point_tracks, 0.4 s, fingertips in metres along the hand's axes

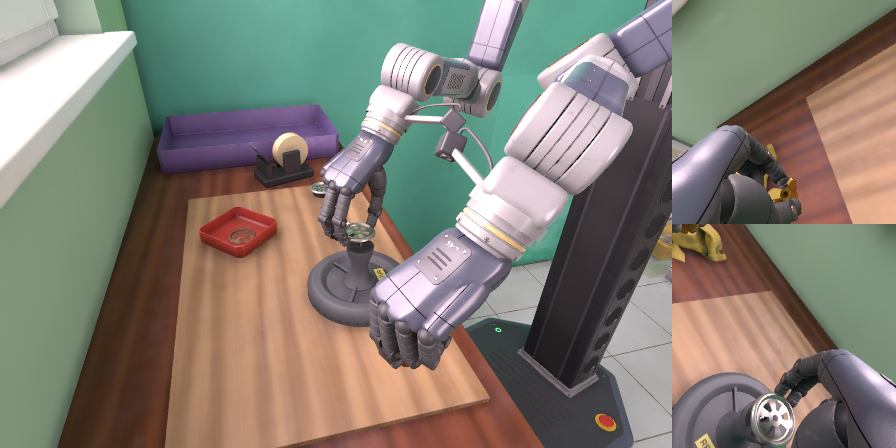R 30 6 648, 0 85 53, -77 34 -54, 45, tips 15 16 124, 24 77 125, 6 75 125, -10 43 56, -22 42 51. L 70 126 420, 1 85 53, 92 -22 34, 0, tips 15 -37 124, 16 -58 125, 7 -45 63, -10 -43 56, -22 -42 51. Base. Camera 477, -1 -84 -54
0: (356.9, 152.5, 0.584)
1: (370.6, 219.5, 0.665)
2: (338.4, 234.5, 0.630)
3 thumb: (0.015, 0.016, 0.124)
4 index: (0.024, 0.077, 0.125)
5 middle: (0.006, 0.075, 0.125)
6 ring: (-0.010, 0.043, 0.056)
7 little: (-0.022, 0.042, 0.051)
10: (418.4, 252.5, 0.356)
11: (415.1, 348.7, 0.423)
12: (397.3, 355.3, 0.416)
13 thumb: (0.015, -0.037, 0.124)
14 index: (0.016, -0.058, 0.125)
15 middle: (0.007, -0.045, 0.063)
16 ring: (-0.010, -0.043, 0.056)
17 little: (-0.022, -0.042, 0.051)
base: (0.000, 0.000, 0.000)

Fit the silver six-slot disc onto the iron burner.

0: (359.7, 157.5, 0.583)
1: (369.6, 225.7, 0.661)
2: (345.0, 237.4, 0.634)
3 thumb: (0.016, 0.024, 0.124)
4 index: (0.023, 0.073, 0.125)
5 middle: (0.006, 0.072, 0.125)
6 ring: (-0.011, 0.042, 0.057)
7 little: (-0.021, 0.041, 0.052)
10: (418.2, 252.3, 0.356)
11: (414.9, 348.5, 0.423)
12: (397.3, 355.1, 0.417)
13 thumb: (0.016, -0.051, 0.120)
14 index: (0.018, -0.045, 0.119)
15 middle: (0.006, -0.045, 0.063)
16 ring: (-0.010, -0.043, 0.055)
17 little: (-0.021, -0.041, 0.052)
